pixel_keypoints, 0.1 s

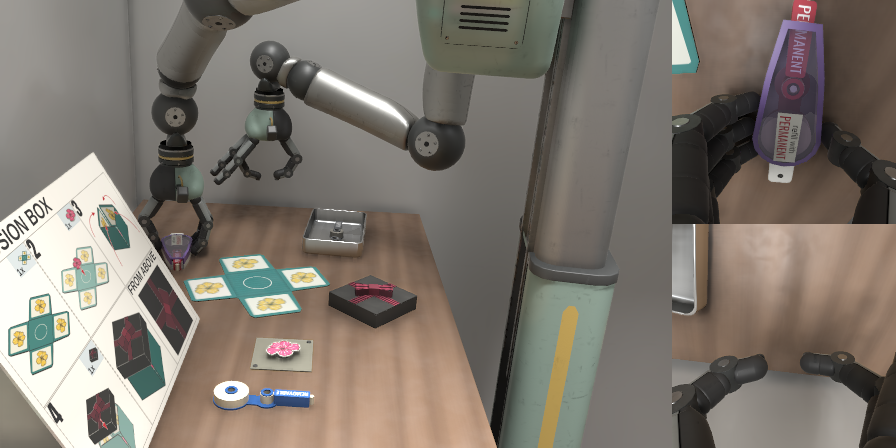R -138 -90 1411, -6 93 36, -97 3 -24, 24, tips 0 -22 129, 23 98 133, 0 20 130, -23 102 129. L -282 32 1257, -5 94 35, -97 4 -24, 52, tips 0 38 144, 23 -27 147, 0 -32 146, -23 -27 146. Base. Camera 504, 6 -94 -35

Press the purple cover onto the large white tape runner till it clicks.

R432345500t500500500i500504496m500501500r500500500 L341429500320526500364524501t500500499i500499500m500499500r500499500 B500500500
